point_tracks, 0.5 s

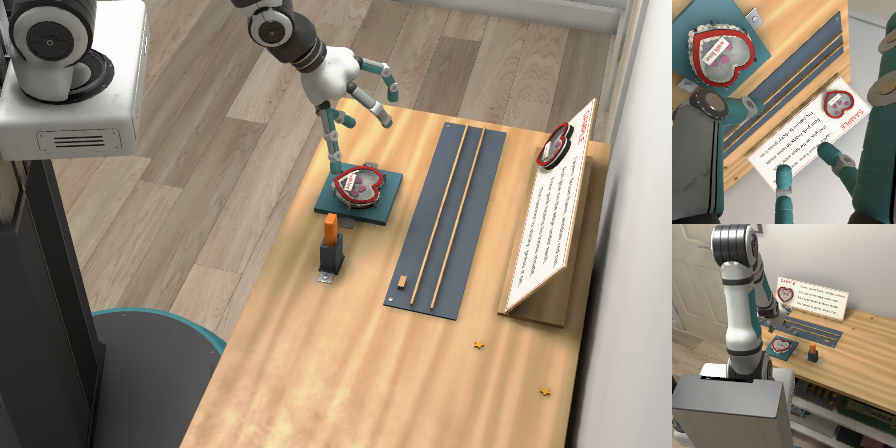R 56 -182 1726, 62 52 59, 76 -20 -62, 73, tips 0 -44 147, 113 -37 129, 26 36 147, -26 36 146, -111 -36 131. Base. Camera 1273, -1 -71 -70
0: (323.8, 69.2, 1.655)
1: (347.3, 120.3, 1.755)
2: (391.3, 105.3, 1.698)
3: (0.000, -0.044, 0.147)
4: (0.113, -0.037, 0.129)
5: (0.026, 0.036, 0.147)
6: (-0.026, 0.036, 0.146)
7: (-0.111, -0.036, 0.131)
base: (0.000, 0.000, 0.000)

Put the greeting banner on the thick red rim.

done
